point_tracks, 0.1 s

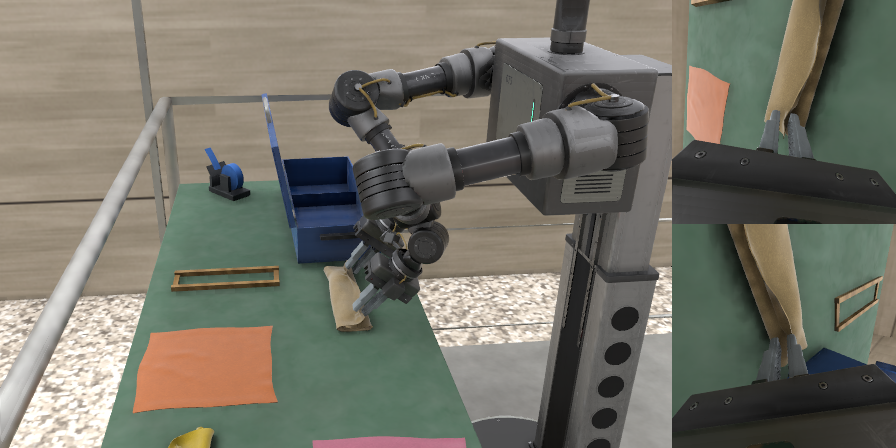R 42 98 1592, -60 73 31, -79 -51 -34, 11. L 55 175 1421, -62 67 41, 79 49 38, 13. Base. Camera 786, 0 -91 -41
0: (384.5, 227.4, 1.554)
1: (357.7, 267.8, 1.597)
2: (347.5, 261.5, 1.586)
10: (398.7, 269.7, 1.372)
11: (367.3, 309.7, 1.428)
12: (355.3, 302.7, 1.415)
base: (0.000, 0.000, 0.000)

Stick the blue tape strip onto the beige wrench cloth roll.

0: (385.9, 227.3, 1.554)
1: (359.2, 267.7, 1.597)
2: (349.1, 261.5, 1.587)
10: (400.2, 269.2, 1.372)
11: (369.2, 309.4, 1.428)
12: (356.7, 302.3, 1.415)
